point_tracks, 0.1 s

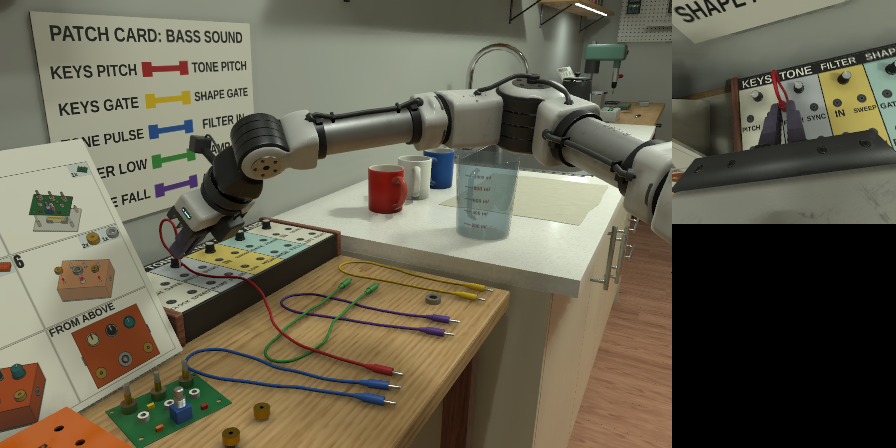R -226 34 813, -59 58 56, 51 -27 81, 9. Base. Camera 342, 0 -95 -30
0: (220.4, 196.2, 0.746)
1: (174.8, 248.7, 0.801)
2: (189.3, 242.8, 0.825)
base: (0.000, 0.000, 0.000)

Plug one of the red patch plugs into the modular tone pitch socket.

0: (220.8, 198.1, 0.747)
1: (177.6, 249.5, 0.806)
2: (187.6, 245.4, 0.823)
